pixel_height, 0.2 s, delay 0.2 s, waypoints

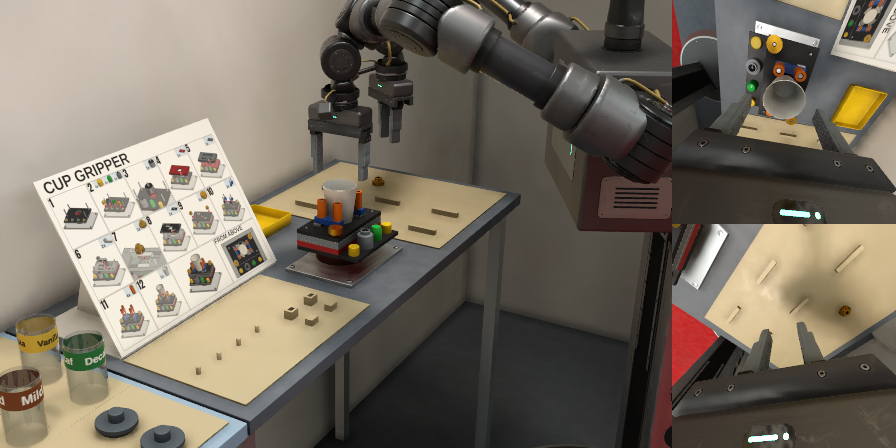R 112 557 1852, 0 100 0, -44 0 90, 36. L 7 549 1601, 0 100 0, -86 0 52, 86. Base. Camera 728, 0 38 92, 100 0 0

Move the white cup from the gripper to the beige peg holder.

R388133171 L339184150 B500500500
